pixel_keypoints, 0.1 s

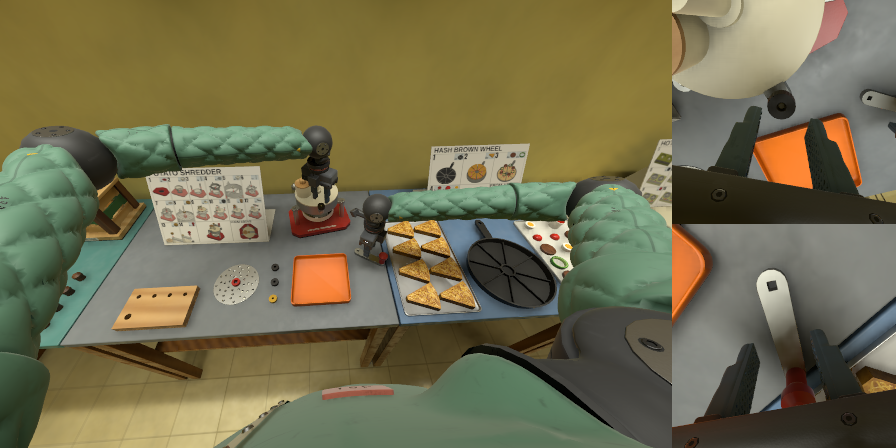R 125 92 832, 0 67 74, 52 -64 57, 45. L -53 -95 795, 1 67 74, 88 36 -33, 38. Base. Head -14 47. Camera 738, 0 -67 -74

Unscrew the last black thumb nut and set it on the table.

R536504500 L482422517491468513478459516 B500500500
